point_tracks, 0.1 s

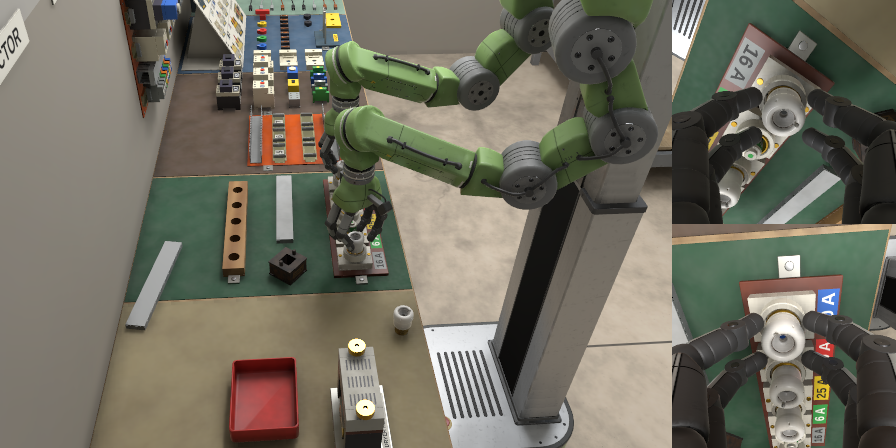R 19 -141 1486, -1 77 64, 100 -2 4, 30, tips 18 -23 146, 18 23 147, -18 23 147, -18 -23 146. L 40 24 1291, -2 76 65, -80 38 -47, 34, tips 18 26 146, 18 -25 146, -18 -27 146, -18 24 146. Base. Camera 927, 2 -77 -64
0: (344.3, 118.0, 1.409)
1: (332.5, 163.0, 1.485)
2: (353.7, 162.6, 1.487)
3: (0.018, -0.023, 0.146)
4: (0.018, 0.023, 0.147)
5: (-0.018, 0.023, 0.147)
6: (-0.018, -0.023, 0.146)
10: (356.9, 187.6, 1.213)
11: (343.8, 240.0, 1.278)
12: (365.0, 229.7, 1.303)
13: (0.018, 0.026, 0.146)
14: (0.018, -0.025, 0.146)
15: (-0.018, -0.027, 0.146)
16: (-0.018, 0.024, 0.146)
base: (0.000, 0.000, 0.000)

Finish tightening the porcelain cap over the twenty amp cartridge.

0: (344.2, 118.7, 1.410)
1: (335.1, 165.9, 1.479)
2: (351.0, 160.8, 1.495)
3: (0.018, -0.018, 0.147)
4: (0.018, 0.017, 0.147)
5: (-0.018, 0.017, 0.147)
6: (-0.018, -0.018, 0.147)
10: (356.9, 184.9, 1.209)
11: (344.3, 237.4, 1.275)
12: (364.8, 227.5, 1.299)
13: (0.018, 0.025, 0.146)
14: (0.018, -0.024, 0.146)
15: (-0.018, -0.024, 0.146)
16: (-0.018, 0.023, 0.146)
